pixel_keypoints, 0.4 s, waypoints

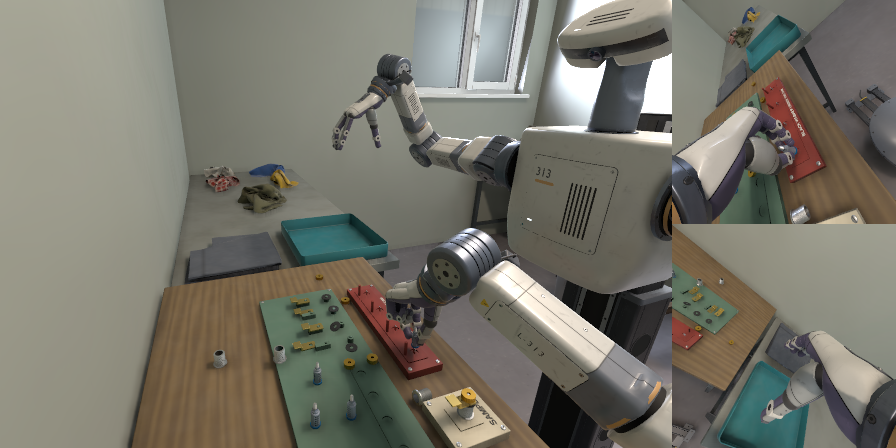R 63 -220 956, 0 94 35, -94 11 -32, 96, tips 15 -12 123, 21 106 124, 4 106 125, -13 107 122, -28 104 102. L 144 197 616, 0 94 34, 35 32 -88, 6, tips 15 -36 125, 24 -56 125, 6 -58 126, -10 -41 63, -21 -39 57. Base. Camera 457, 0 -94 -35

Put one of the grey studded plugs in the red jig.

R523312500 L591574506582669506576659498t500497499i500501500m500501499r500500500l500500500 B500500500
